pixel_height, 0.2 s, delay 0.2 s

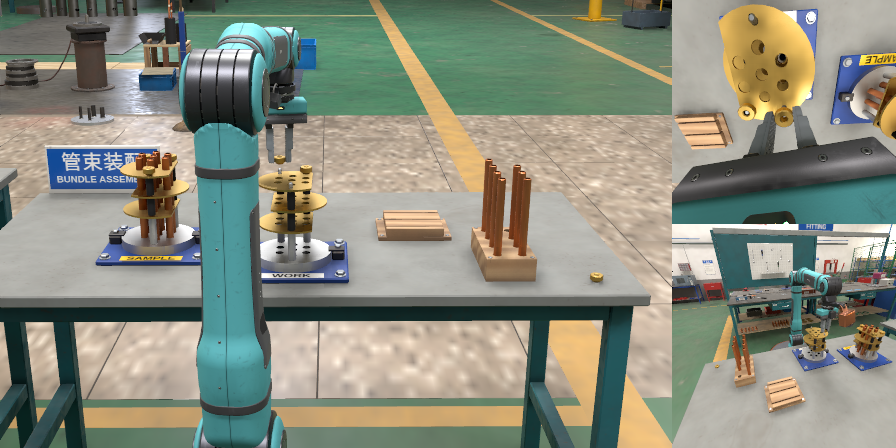R -118 459 1801, 0 100 -1, -98 0 -18, 25. Base. Camera 680, 0 32 95, 100 0 0

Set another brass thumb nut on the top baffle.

R278159214500500500475 B500500500
